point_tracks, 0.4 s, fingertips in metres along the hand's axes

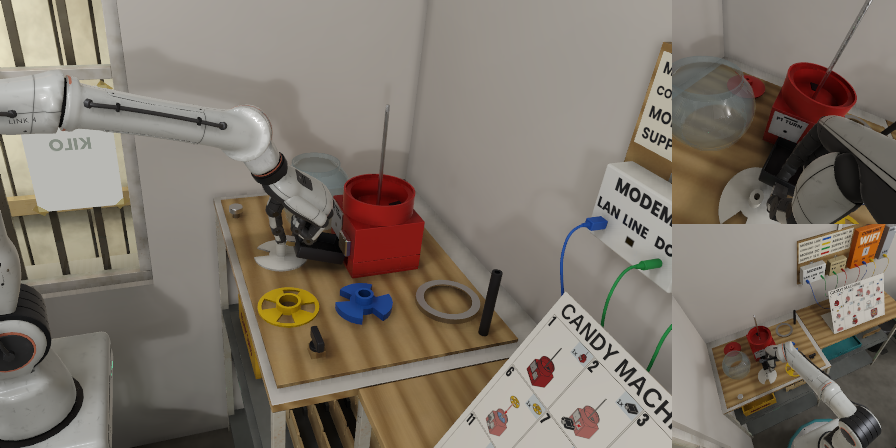R -88 25 1188, -25 70 67, 96 7 28, 9, tips 22 44 176, 22 85 178, 9 64 89, -15 60 79, -31 60 72. Base. Camera 701, 5 -86 -51
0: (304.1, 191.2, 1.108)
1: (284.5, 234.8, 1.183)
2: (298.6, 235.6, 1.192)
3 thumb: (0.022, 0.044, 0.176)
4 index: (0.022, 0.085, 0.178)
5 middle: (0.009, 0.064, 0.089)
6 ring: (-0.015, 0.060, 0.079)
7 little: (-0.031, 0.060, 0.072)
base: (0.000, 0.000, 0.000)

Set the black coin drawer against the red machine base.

0: (301.4, 199.3, 1.110)
1: (291.1, 242.7, 1.192)
2: (300.7, 242.0, 1.197)
3 thumb: (0.023, 0.060, 0.171)
4 index: (0.025, 0.070, 0.173)
6 ring: (-0.015, 0.060, 0.080)
